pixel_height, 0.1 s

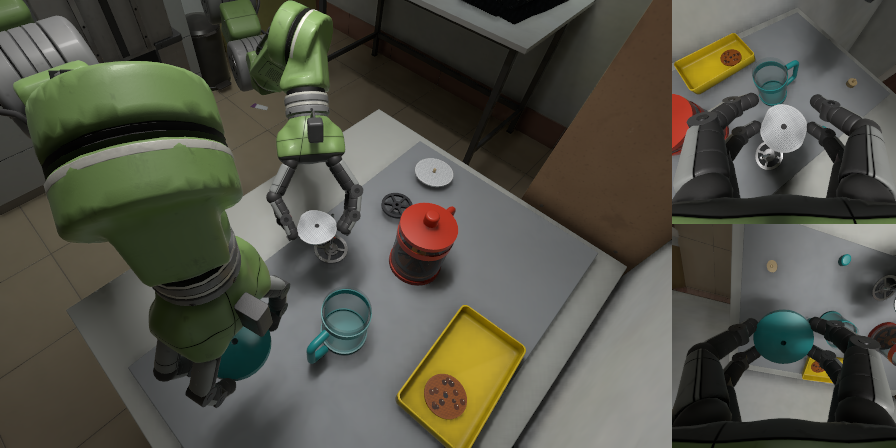R -87 386 131, 0 100 0, 49 0 87, 54, tips 19 -35 146, 18 35 146, -18 35 146, -18 -36 146. L -10 444 316, 11 66 -74, -99 0 -15, 57, tips 18 36 147, 18 -36 146, -18 -35 146, -18 36 147. Base. Camera 600, 3 81 59, 100 -4 0

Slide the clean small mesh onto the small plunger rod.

R234340215500500500485t500508499i498488498m498489498r498513498 L326213156500500500499t500500500i500500500m500502500r500497500 B500500500
